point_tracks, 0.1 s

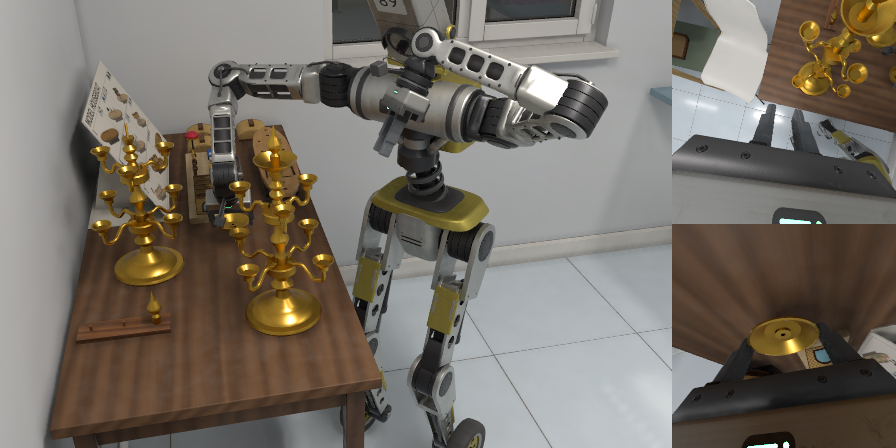R -274 -8 1839, -3 52 85, -100 6 -8, 88. L 91 -146 1337, -41 88 23, -24 -35 91, 24. Base. Camera 1743, -1 -87 -50
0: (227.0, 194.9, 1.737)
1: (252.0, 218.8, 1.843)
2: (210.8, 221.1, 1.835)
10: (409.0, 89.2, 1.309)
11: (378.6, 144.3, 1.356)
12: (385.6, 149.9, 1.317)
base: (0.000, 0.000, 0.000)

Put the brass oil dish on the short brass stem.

0: (224.3, 183.8, 1.696)
1: (246.7, 209.7, 1.802)
2: (208.5, 213.6, 1.789)
10: (409.1, 89.1, 1.309)
11: (378.6, 144.1, 1.356)
12: (385.6, 149.8, 1.317)
